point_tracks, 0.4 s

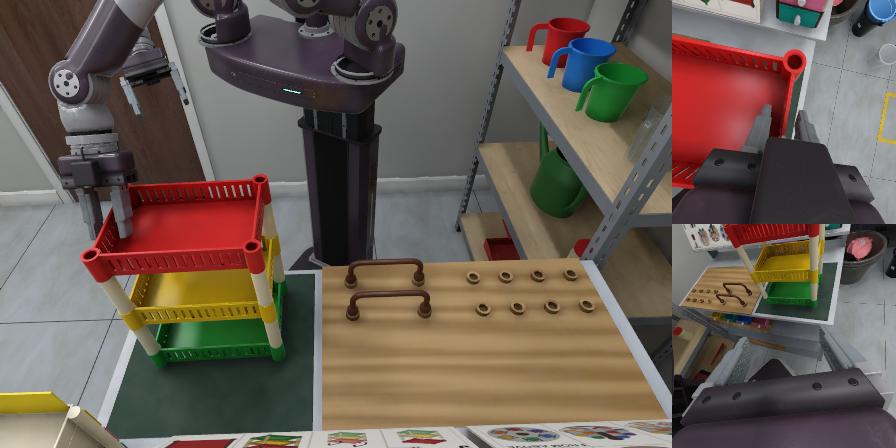R -394 -268 958, 40 91 -10, -90 38 -21, 94. L -362 10 684, 7 97 25, -100 7 0, 36. Base. Camera 803, -3 -71 -71
0: (141.7, 57.8, 0.969)
1: (185.4, 96.3, 0.969)
2: (135.5, 112.3, 0.946)
10: (95.1, 154.2, 0.654)
11: (93.1, 230.3, 0.684)
12: (127.6, 227.9, 0.684)
base: (0.000, 0.000, 0.000)

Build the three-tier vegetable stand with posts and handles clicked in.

0: (141.7, 57.8, 0.969)
1: (185.3, 96.3, 0.969)
2: (135.4, 112.3, 0.946)
10: (95.8, 125.0, 0.643)
11: (91.9, 203.7, 0.674)
12: (131.4, 201.0, 0.672)
